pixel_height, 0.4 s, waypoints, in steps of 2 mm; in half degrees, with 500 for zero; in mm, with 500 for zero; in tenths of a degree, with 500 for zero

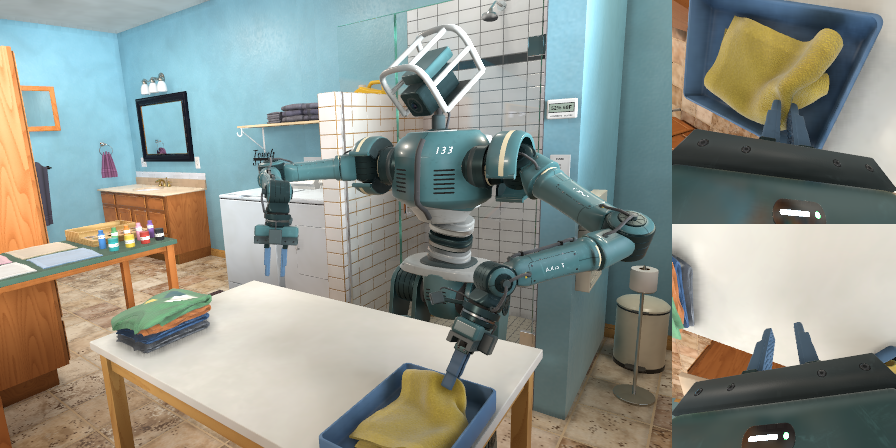R -179 354 1148, -10 98 -14, 99 11 2, 28. L 189 471 775, -44 88 -18, 49 40 78, 10. Base. Camera 1382, -1 20 98, 100 5 0

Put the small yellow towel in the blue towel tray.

R274270514 L459385451499499498495 B500500500
